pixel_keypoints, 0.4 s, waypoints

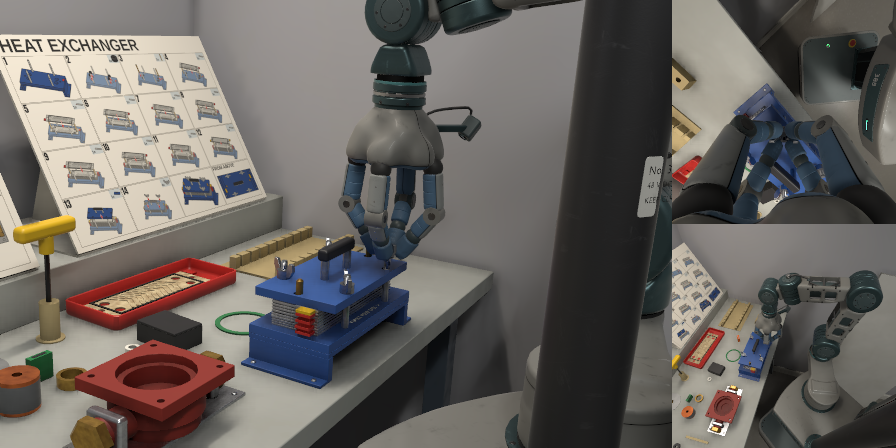R 62 22 903, -5 96 26, -39 22 -89, 12, tips 0 -16 157, 15 0 157, 0 16 157, -16 0 157. Base. Camera 369, 5 -96 -26

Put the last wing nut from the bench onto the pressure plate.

R559384502557528507545541498t500497500i505500500m500505500r496500500 B500500500
